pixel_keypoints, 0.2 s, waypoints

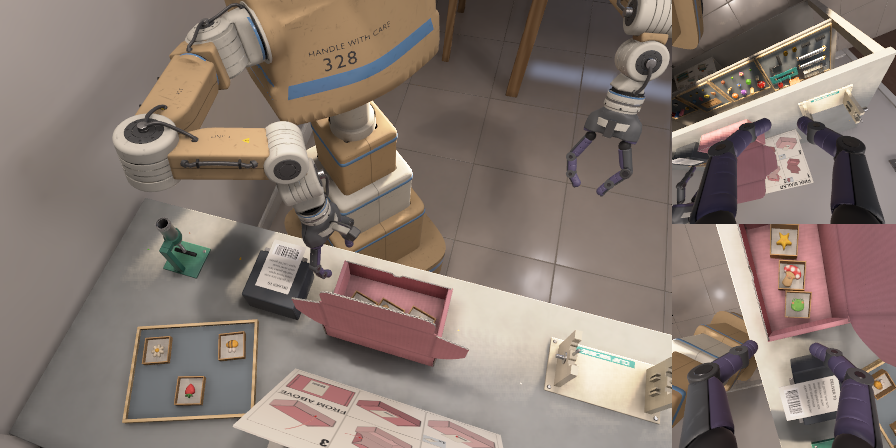R 4 66 1011, 27 57 77, -56 75 -36, 60, tips 0 -39 146, 0 38 146. L 489 -77 971, -13 86 49, 79 39 -48, 30, tips 0 24 146, 0 -23 147. Base. Camera 1060, -9 -48 -87

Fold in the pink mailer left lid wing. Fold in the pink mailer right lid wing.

R483496500513523501489573499t500500500i500500500 L775351496766448494740435497t500500500i500499500 B500500500
